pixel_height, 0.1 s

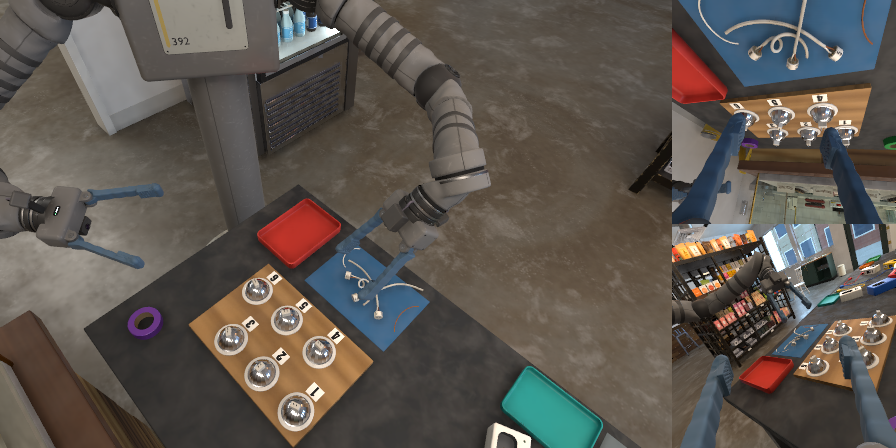R -312 577 450, 100 7 -4, -5 25 -97, 124. L 63 633 403, -59 78 -23, 36 0 -93, 89. Camera 756, 3 78 63, 100 -4 0

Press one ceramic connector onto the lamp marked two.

R145224180 L354277091500500500460
